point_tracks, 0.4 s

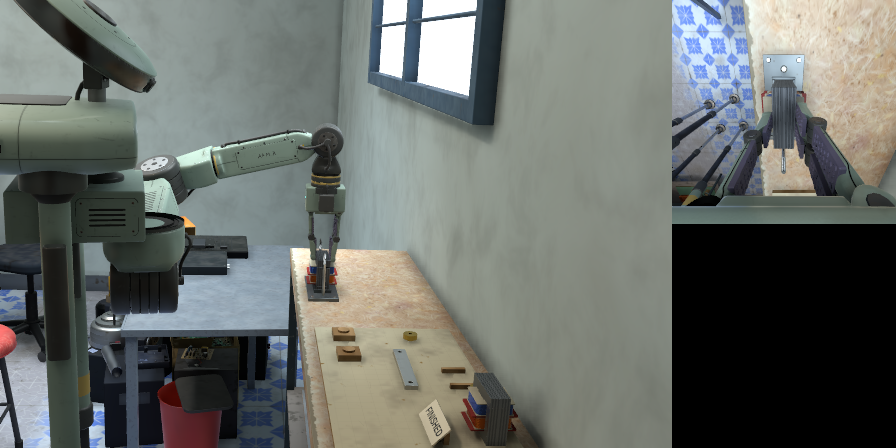R -29 60 1663, -4 97 23, 100 2 10, 28. Base. Camera 531, 5 -97 -23
0: (324.1, 197.1, 1.635)
1: (311.1, 250.3, 1.660)
2: (332.6, 250.7, 1.665)
base: (0.000, 0.000, 0.000)

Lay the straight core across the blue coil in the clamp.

0: (324.1, 197.6, 1.635)
1: (313.0, 250.9, 1.660)
2: (330.6, 251.2, 1.664)
